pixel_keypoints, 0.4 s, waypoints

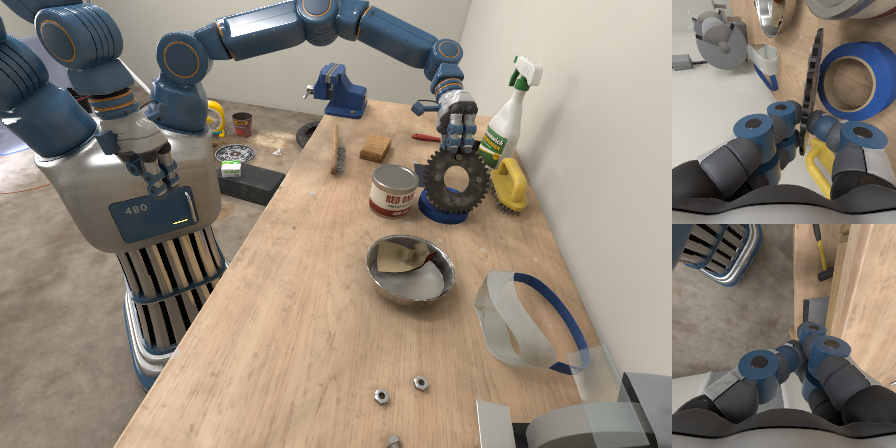R -317 -77 570, 10 79 61, 94 13 -32, 0, tips 0 9 107, 14 22 124, -16 21 124. L 258 -165 685, 6 94 -32, -12 33 94, 3, tips 0 32 114, 15 7 111, -15 6 112. Camera 447, 7 -76 -65

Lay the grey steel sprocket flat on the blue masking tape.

R283329500t500502499i499502500m500503500 L608315525616387521620380531t500487496i500511489m500508493
